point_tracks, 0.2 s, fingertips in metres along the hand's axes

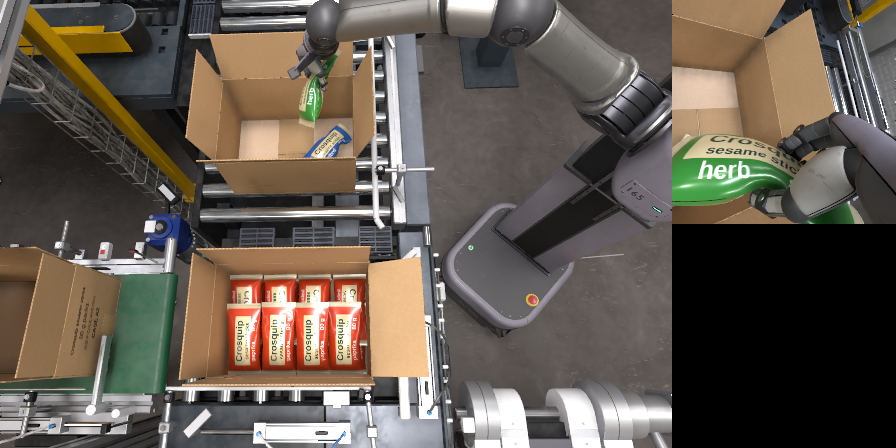R -41 -309 879, 22 48 85, -54 -67 51, 29, tips 13 14 105, 18 56 106, 3 55 105, -10 51 103. Camera 1095, -4 -31 -95
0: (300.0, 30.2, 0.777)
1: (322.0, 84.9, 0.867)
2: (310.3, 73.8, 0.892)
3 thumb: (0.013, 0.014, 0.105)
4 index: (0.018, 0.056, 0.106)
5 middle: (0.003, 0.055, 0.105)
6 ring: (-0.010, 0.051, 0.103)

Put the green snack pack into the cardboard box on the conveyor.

0: (303.2, 52.0, 0.846)
1: (321.8, 98.8, 0.939)
2: (314.4, 91.3, 0.957)
3 thumb: (0.013, 0.017, 0.104)
4 index: (0.018, 0.054, 0.106)
5 middle: (0.003, 0.056, 0.105)
6 ring: (-0.010, 0.050, 0.102)
